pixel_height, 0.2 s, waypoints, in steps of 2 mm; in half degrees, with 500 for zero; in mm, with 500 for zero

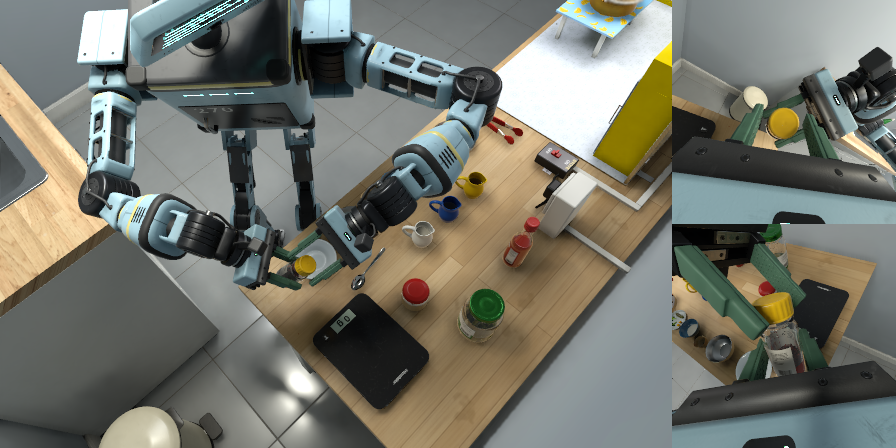R -147 877 388, 73 67 -9, -11 -1 -99, 41. L -123 830 381, -82 39 -43, -58 -50 64, 56. Camera 1877, -7 87 49, 100 8 0

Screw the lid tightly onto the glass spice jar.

R295273500500500500491 L304265523500500500460
